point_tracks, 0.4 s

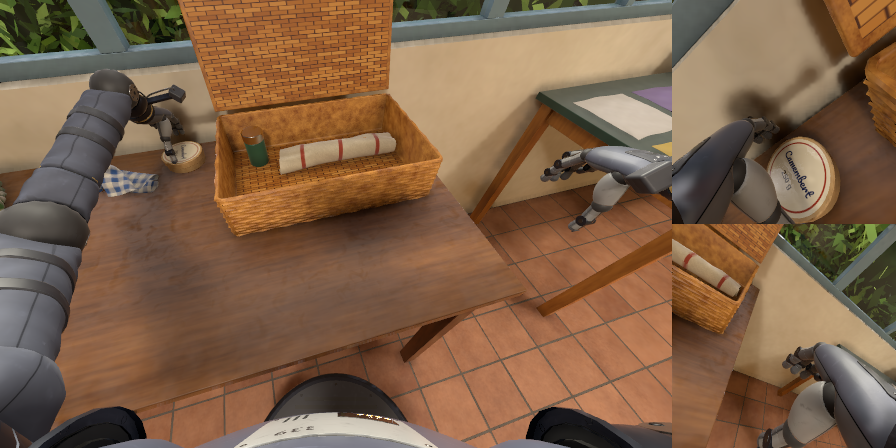R 391 -43 439, 0 47 88, -3 -88 47, 85, tips 15 -3 124, 21 97 125, 4 97 125, -13 97 121, -28 97 106. L -443 -218 715, 0 63 78, 26 75 -61, 96, tips 15 23 117, 21 -117 117, 4 -117 119, -13 -117 115, -28 -114 95. Base. Head 0 52. Camera 484, 0 -62 -79
0: (635.0, 146.5, 0.333)
1: (577.0, 225.0, 0.414)
2: (549.4, 173.6, 0.464)
3: (0.015, -0.003, 0.124)
4: (0.021, 0.097, 0.125)
5: (0.004, 0.097, 0.125)
6: (-0.013, 0.097, 0.121)
7: (-0.028, 0.097, 0.106)
10: (152.9, 102.3, 0.622)
11: (174.3, 157.3, 0.680)
12: (179.0, 133.9, 0.750)
13: (0.015, 0.023, 0.117)
14: (0.021, -0.117, 0.117)
15: (0.004, -0.117, 0.119)
16: (-0.013, -0.117, 0.115)
17: (-0.028, -0.114, 0.095)
base: (0.000, 0.000, 0.000)
head: (0.001, 0.907)

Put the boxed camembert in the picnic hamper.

0: (635.0, 146.5, 0.333)
1: (577.1, 224.9, 0.414)
2: (549.4, 173.6, 0.464)
4: (0.021, 0.098, 0.125)
5: (0.004, 0.098, 0.125)
10: (154.3, 104.0, 0.625)
11: (175.5, 158.6, 0.683)
12: (180.0, 135.1, 0.753)
